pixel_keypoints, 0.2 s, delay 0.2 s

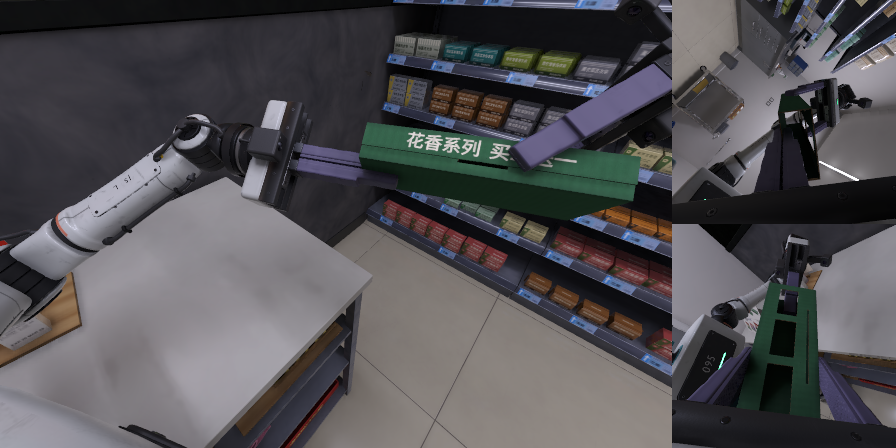R 180 -54 277, -86 50 11, 21 16 96, 88. L 60 -55 305, 94 22 -25, 25 -96 11, 1. Base. Head 19 42. Camera 517, 0 -74 -67

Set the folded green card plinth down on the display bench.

R780329500693391519653441484 L457403502554406504548448500 B500500500
